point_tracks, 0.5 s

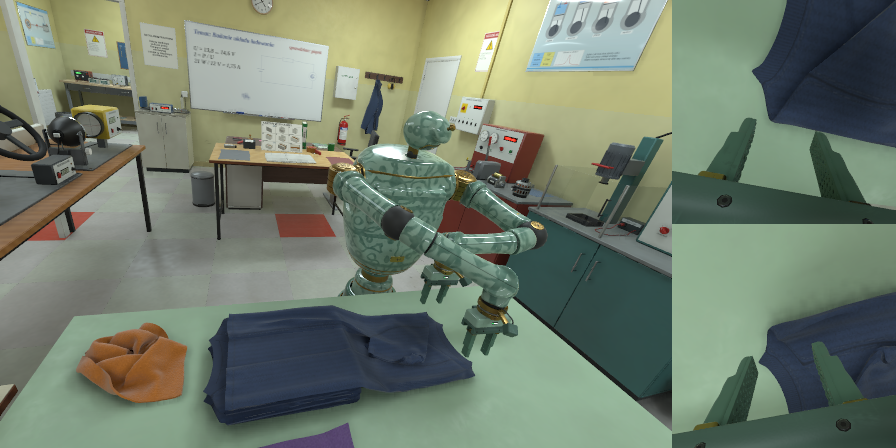R 378 341 808, -15 94 31, -95 -5 -30, 53. L 318 251 996, -18 90 40, -95 -5 -31, 53. Base. Camera 1459, 13 -90 -41
0: (488.5, 311.8, 0.771)
1: (485.6, 348.4, 0.819)
2: (463.7, 350.4, 0.797)
10: (442.2, 268.1, 0.948)
11: (421.1, 298.6, 0.984)
12: (439.7, 298.0, 1.007)
base: (0.000, 0.000, 0.000)

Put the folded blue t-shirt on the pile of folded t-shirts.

0: (480.5, 331.3, 0.800)
1: (478.4, 365.8, 0.847)
2: (457.0, 368.2, 0.825)
10: (437.7, 284.9, 0.977)
11: (417.5, 314.0, 1.013)
12: (435.6, 313.0, 1.036)
